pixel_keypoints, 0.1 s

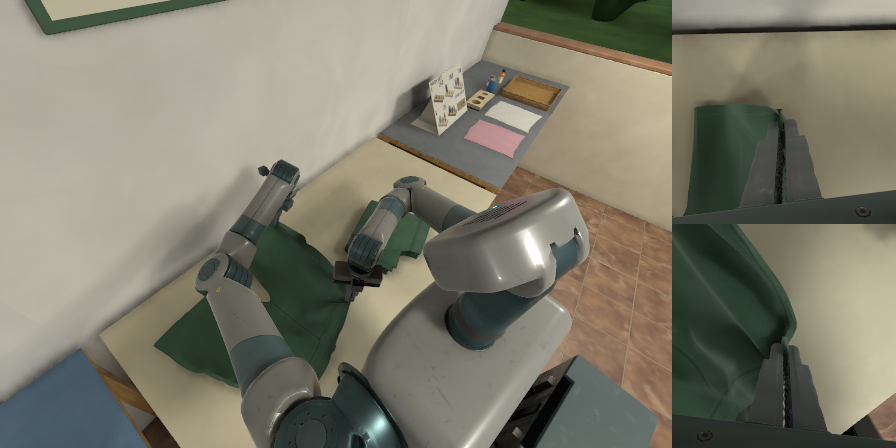R 43 224 931, -11 62 78, 99 10 5, 3. L -222 -11 1076, -29 51 81, 52 -63 58, 4. Base. Camera 955, 5 -66 -75

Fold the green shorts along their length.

R516582475508610476513610477 L436466465435490472428499465
